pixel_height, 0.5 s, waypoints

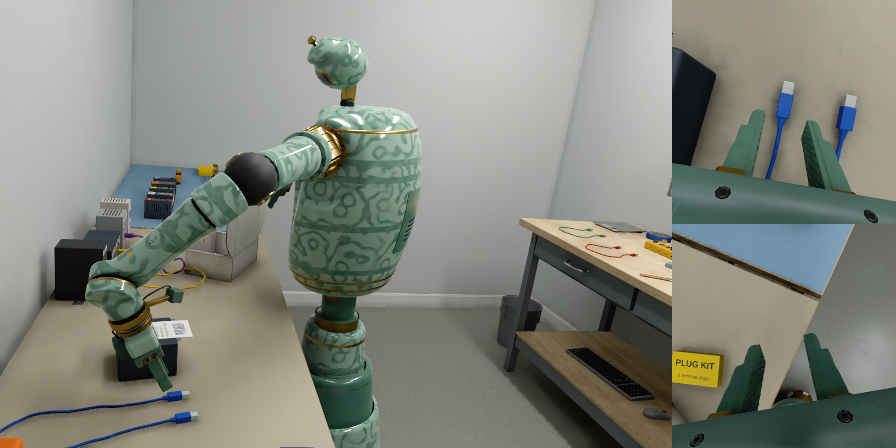R -196 494 1960, -34 90 28, 65 1 76, 37. L -253 575 918, 37 91 20, 45 2 -89, 35. Base. Camera 627, 3 26 96, 99 -11 0

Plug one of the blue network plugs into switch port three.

R265204133 L172391017500499500500 B500500500
